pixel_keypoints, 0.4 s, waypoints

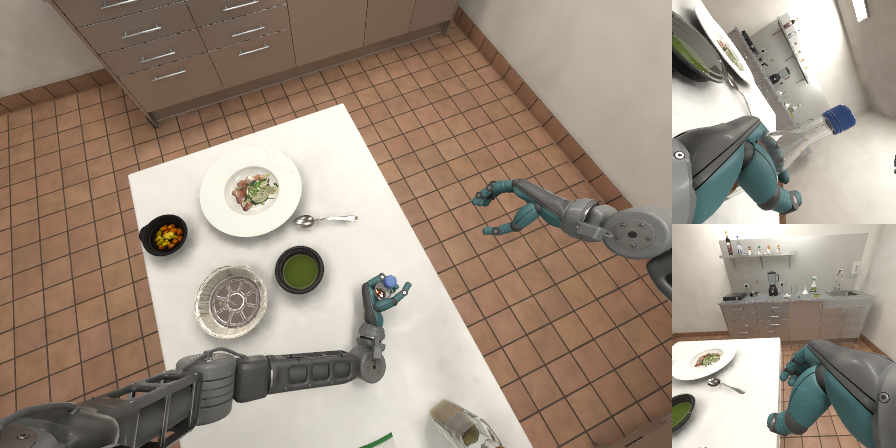R 297 -18 590, -57 36 74, -11 -92 36, 49, tips 15 15 124, 21 78 125, 4 79 125, -13 79 122. L 154 132 749, 78 -61 16, 62 70 -35, 1, tips 15 -13 124, 20 -28 97, 6 -29 88, -8 -30 85. Base. Head 11 69. Camera 831, 0 -36 -93

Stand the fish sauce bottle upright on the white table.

R712445500651507502641464498t500500500i500501500 L524623503563584500554570504t515515501i500497506m500495510r499494511 B500500500
